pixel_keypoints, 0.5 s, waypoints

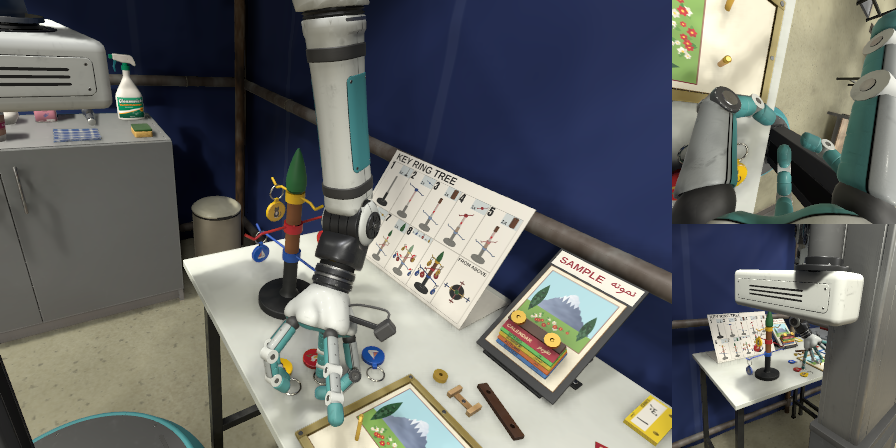R -51 232 546, -29 94 -17, -95 -31 -6, 41, tips 0 -28 132, 113 -37 129, 16 23 133, -17 23 132, -113 -36 129. Base. Camera 1291, 11 -88 -45

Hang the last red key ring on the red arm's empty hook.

R475617507471753508427732507t500500500i500500500m500500500r500500500l500500500
